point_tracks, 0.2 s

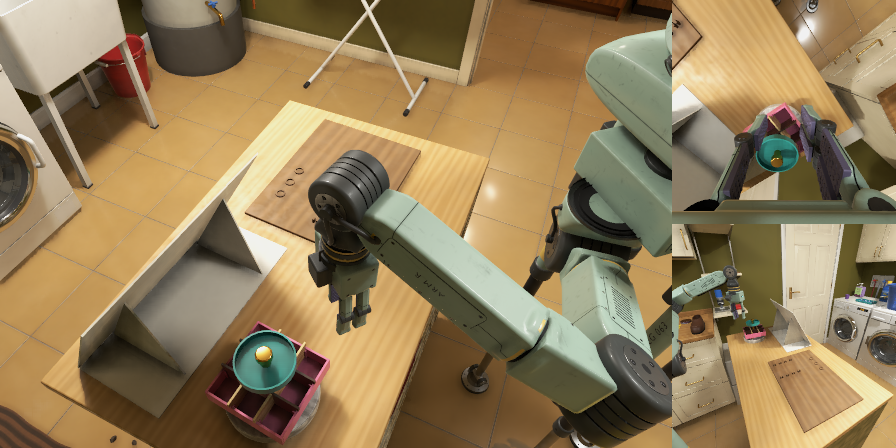R 11 122 721, -2 65 76, 43 69 -58, 42. Base. Camera 861, 0 -65 -76
0: (344.6, 257.3, 0.630)
1: (333.1, 289.2, 0.739)
2: (351.6, 322.3, 0.703)
base: (0.000, 0.000, 0.000)

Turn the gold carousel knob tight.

0: (356.5, 251.8, 0.630)
1: (344.0, 284.2, 0.740)
2: (363.1, 317.1, 0.704)
